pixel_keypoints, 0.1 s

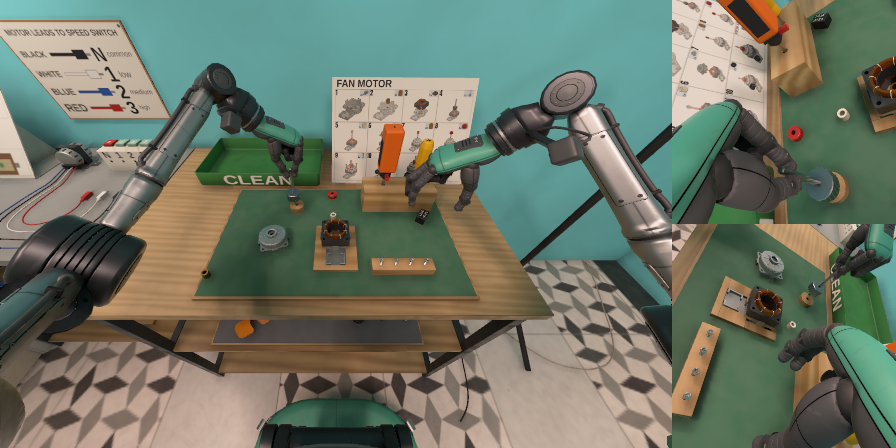R 200 -45 449, 0 68 74, -97 -19 17, 74, tips 15 2 124, 24 91 125, 6 91 125, -10 40 66, -22 39 60. L -110 -128 553, 0 66 75, -96 22 -19, 0, tips 15 -36 125, 17 -54 126, 6 -44 65, -10 -41 58, -22 -40 53. Base. Head 0 39. Camera 455, 0 -68 -74

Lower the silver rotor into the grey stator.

R622382499625471498572459500t500500500i500500500m500500500r500500500l500500500 L448329432t502489497i501509497m500500499r499499499l500500500 B500500500
